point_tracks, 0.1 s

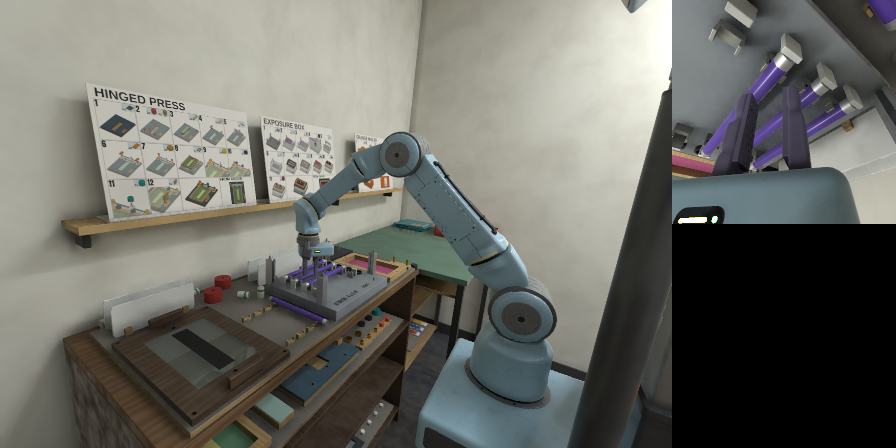R -90 146 927, -6 98 21, -96 0 -28, 22. Base. Camera 1254, 6 -98 -21
0: (307.4, 232.6, 0.901)
1: (312.7, 269.9, 0.933)
2: (299.0, 270.6, 0.921)
base: (0.000, 0.000, 0.000)

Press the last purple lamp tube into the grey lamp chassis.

0: (301.3, 234.6, 0.873)
1: (306.2, 272.2, 0.911)
2: (293.7, 274.7, 0.886)
